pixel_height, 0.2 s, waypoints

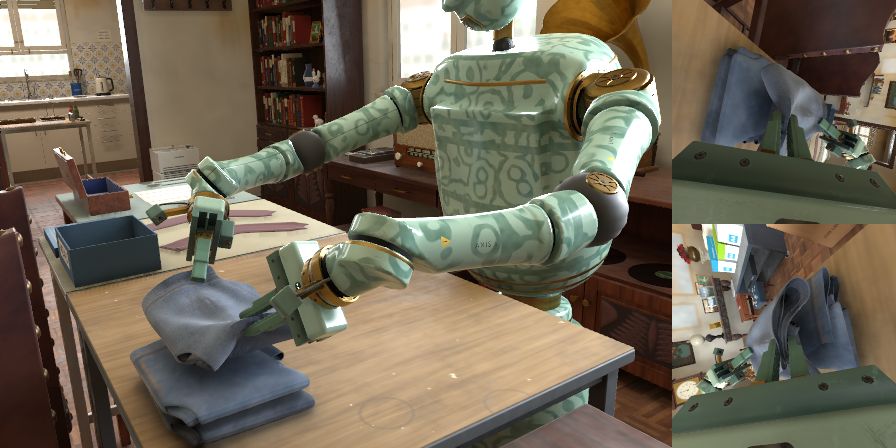R -220 307 836, 2 53 -85, -30 81 50, 13. L -116 309 678, -74 54 40, -31 -80 51, 10. Base. Camera 443, -1 27 96, 100 4 0

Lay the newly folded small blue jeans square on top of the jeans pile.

R193279134500500500497 L247323133499500501498 B500500500
